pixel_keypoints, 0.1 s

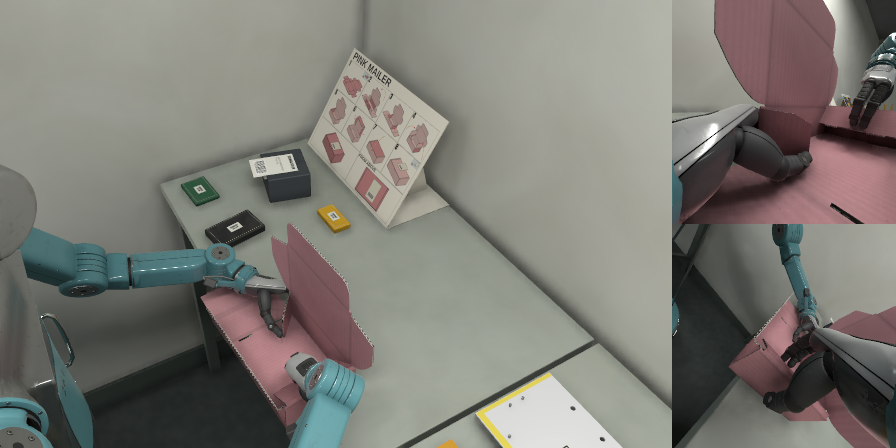R -47 308 1143, 11 62 77, -53 -62 58, 56, tips 15 16 124, 21 87 125, 4 87 124. L -93 216 1310, 38 90 -23, -89 42 17, 41, tips 35 -27 122, 21 -87 125, 4 -78 125. Base. Camera 1037, 0 -75 -66

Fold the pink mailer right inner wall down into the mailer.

R464712514484782510467745505t500500500i500496501m500496500 L433582506438671509468652507t480514503i500507500m500501500 B500500500
